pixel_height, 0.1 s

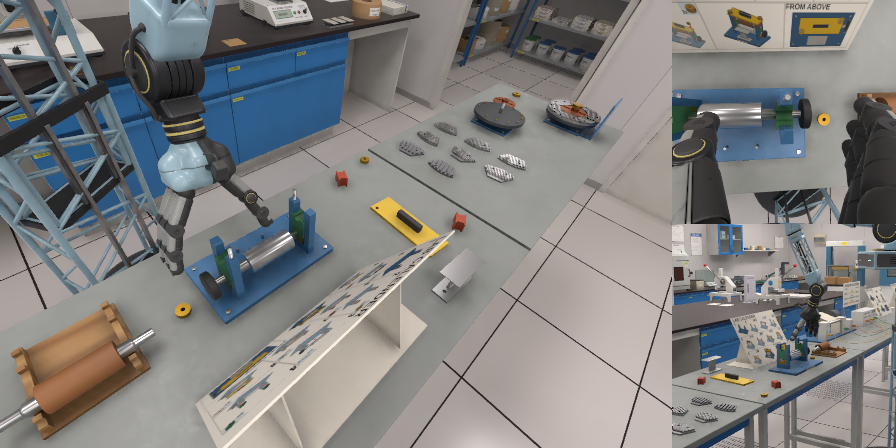R -169 459 399, 22 92 -32, -77 -4 -64, 152, tips 0 -92 176, 30 91 178, 0 90 178, -30 91 178. Camera 626, 7 71 70, 100 -9 0

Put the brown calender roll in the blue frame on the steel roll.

R215232174500500500498t500504500i500494500m500494500r500493500
